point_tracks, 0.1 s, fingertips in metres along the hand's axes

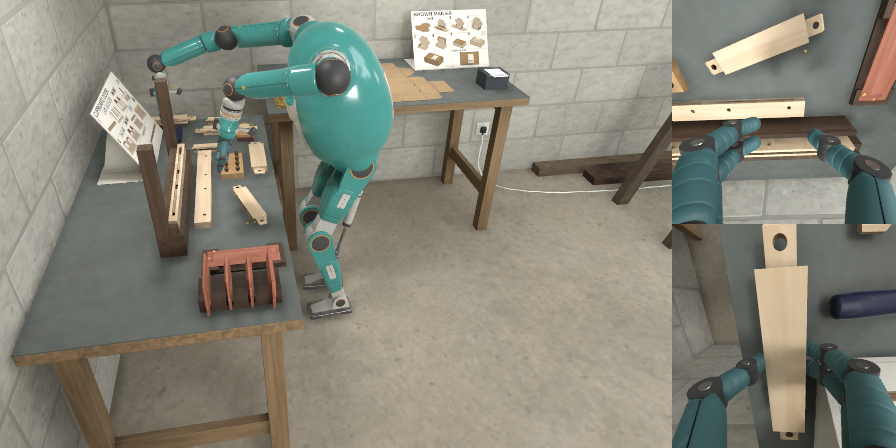R -720 -451 2217, -2 80 59, 19 59 -79, 35, tips 0 -25 145, 12 27 146, -12 27 146. L -346 -187 1569, -28 82 50, 11 55 -83, 51, tips 0 34 145, 12 -33 146, -12 -33 146. Base. Camera 1703, 1 -82 -57
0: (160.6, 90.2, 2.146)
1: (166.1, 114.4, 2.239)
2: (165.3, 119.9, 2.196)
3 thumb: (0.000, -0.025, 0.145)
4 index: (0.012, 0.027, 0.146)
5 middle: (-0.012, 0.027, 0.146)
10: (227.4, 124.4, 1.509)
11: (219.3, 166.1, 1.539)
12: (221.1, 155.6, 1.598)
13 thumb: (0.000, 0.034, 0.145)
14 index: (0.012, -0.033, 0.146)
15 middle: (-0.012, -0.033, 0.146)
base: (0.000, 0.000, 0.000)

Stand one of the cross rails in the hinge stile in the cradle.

0: (161.0, 81.8, 2.124)
1: (165.8, 107.5, 2.210)
2: (164.1, 111.3, 2.178)
3 thumb: (0.000, 0.003, 0.133)
4 index: (0.012, 0.003, 0.138)
5 middle: (-0.012, 0.005, 0.139)
10: (227.5, 124.4, 1.509)
11: (219.4, 166.1, 1.539)
12: (221.2, 155.6, 1.598)
14 index: (0.012, -0.034, 0.146)
